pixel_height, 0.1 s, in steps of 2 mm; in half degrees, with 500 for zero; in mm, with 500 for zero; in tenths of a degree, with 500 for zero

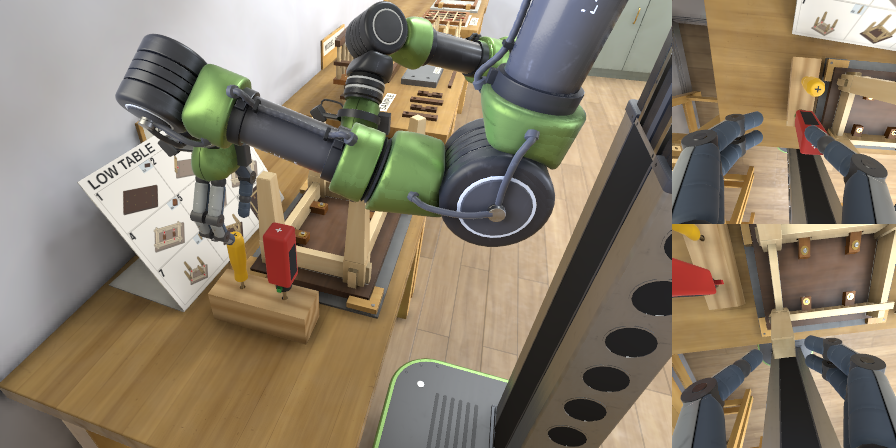R 42 397 628, 2 100 4, 34 -5 94, 45, tips 0 -32 145, 12 31 147, -12 31 147. L -150 382 498, 0 100 0, 33 0 94, 45, tips 0 32 145, 12 -31 147, -12 -31 147. Base. Camera 1413, 0 61 79, 100 0 0

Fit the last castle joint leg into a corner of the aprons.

R361179508500495500501t500500500i500499500m500499500 L232220516500500500501t500499500i500500500m500500500 B500500500
